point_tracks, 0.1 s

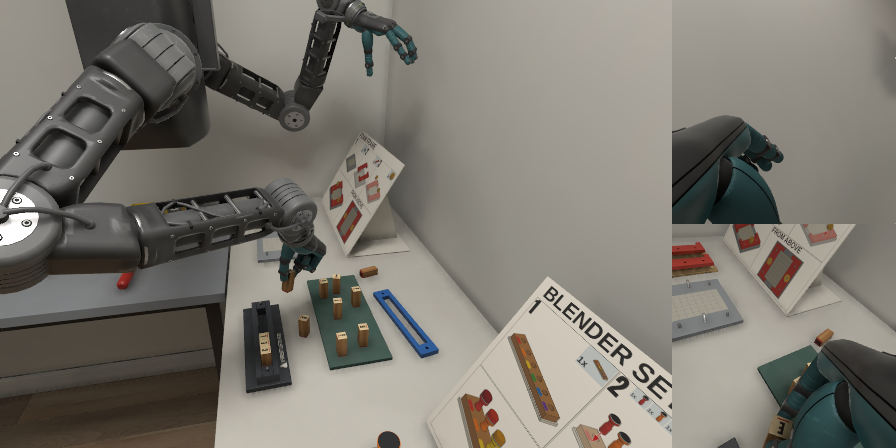R -94 104 796, -37 81 46, 62 -16 77, 6, tips 15 30 124, 16 57 126, 7 44 63, -11 42 56. L 131 -397 953, 34 86 38, -74 -1 67, 96, tips 15 12 123, 21 -106 124, 4 -106 125, -13 -107 122. Base. Camera 562, 1 -90 -44
0: (309.2, 226.6, 0.741)
1: (285.5, 274.3, 0.786)
2: (294.4, 271.1, 0.806)
3: (0.015, 0.030, 0.124)
4: (0.016, 0.057, 0.126)
5: (0.007, 0.044, 0.063)
6: (-0.011, 0.042, 0.056)
10: (372.8, 13.5, 0.907)
11: (368.8, 70.7, 0.992)
12: (407.3, 58.0, 0.914)
13: (0.015, 0.012, 0.123)
14: (0.021, -0.106, 0.124)
15: (0.004, -0.106, 0.125)
16: (-0.013, -0.107, 0.122)
base: (0.000, 0.000, 0.000)

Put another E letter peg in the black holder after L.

0: (296.5, 236.9, 0.703)
1: (278.6, 281.9, 0.767)
2: (287.2, 279.6, 0.779)
3: (0.016, 0.043, 0.120)
4: (0.018, 0.045, 0.121)
6: (-0.010, 0.042, 0.057)
10: (372.7, 13.7, 0.908)
11: (368.6, 70.9, 0.993)
12: (407.2, 58.3, 0.915)
